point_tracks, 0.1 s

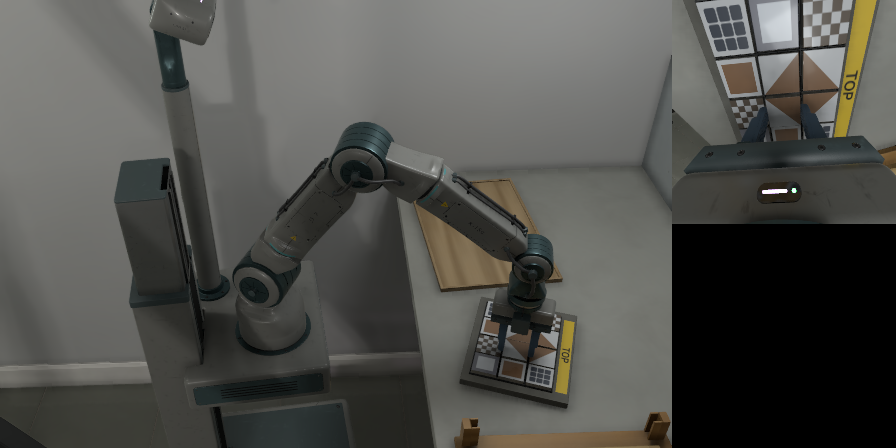R 353 239 1414, 2 80 60, 95 18 -27, 46. Base. Camera 1096, -3 -79 -61
0: (523.8, 300.5, 1.342)
1: (498.6, 341.7, 1.423)
2: (532.9, 349.2, 1.405)
base: (0.000, 0.000, 0.000)

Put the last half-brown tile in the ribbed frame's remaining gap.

0: (523.4, 300.1, 1.342)
1: (496.0, 341.1, 1.425)
2: (535.5, 349.6, 1.404)
